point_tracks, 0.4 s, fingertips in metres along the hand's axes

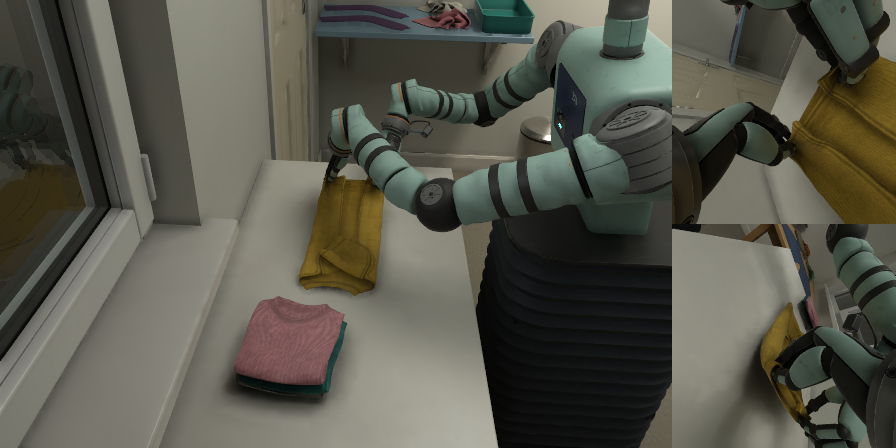R 96 -95 1315, -36 79 50, -13 48 -87, 2, tips 13 34 103, 17 49 104, 4 49 105. L -11 -107 1327, -35 77 53, -11 53 -84, 1, tips 13 -36 102, 18 -50 105, 4 -49 104. Base. Camera 1542, 1 -82 -58
0: (399.1, 135.8, 1.255)
1: (377.4, 179.2, 1.324)
2: (376.8, 183.2, 1.305)
3 thumb: (0.013, 0.034, 0.103)
4 index: (0.017, 0.049, 0.104)
5 middle: (0.004, 0.049, 0.105)
10: (349.1, 132.2, 1.263)
11: (329.5, 178.9, 1.318)
12: (330.6, 174.7, 1.336)
13 thumb: (0.013, -0.036, 0.102)
14 index: (0.018, -0.050, 0.105)
15 middle: (0.004, -0.049, 0.104)
base: (0.000, 0.000, 0.000)

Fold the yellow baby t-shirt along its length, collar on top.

0: (399.9, 125.3, 1.238)
1: (377.7, 170.5, 1.304)
2: (377.1, 173.9, 1.287)
3 thumb: (0.013, 0.038, 0.101)
4 index: (0.017, 0.045, 0.103)
5 middle: (0.004, 0.047, 0.104)
10: (349.6, 121.4, 1.250)
11: (329.3, 169.8, 1.299)
12: (330.3, 166.4, 1.316)
13 thumb: (0.015, -0.048, 0.097)
14 index: (0.017, -0.039, 0.101)
15 middle: (0.003, -0.045, 0.102)
